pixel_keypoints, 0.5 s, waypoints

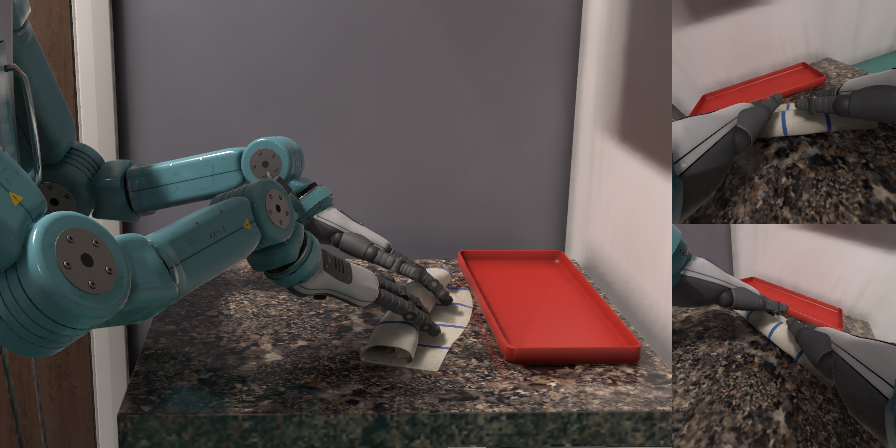R 5 127 1201, -6 74 67, 100 0 9, 29, tips 55 104 74, 27 143 97, 4 153 102. L 34 111 1259, 4 98 -18, -99 1 -13, 30, tips 56 -104 75, 27 -143 97, 4 -153 101. Base. Camera 518, 1 -96 -27

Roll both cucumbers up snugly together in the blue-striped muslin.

R464549510437658509482658509t500500500i500500500m500501500 L465487510447630510487630510t500500500i500500500m500500500 B500500500
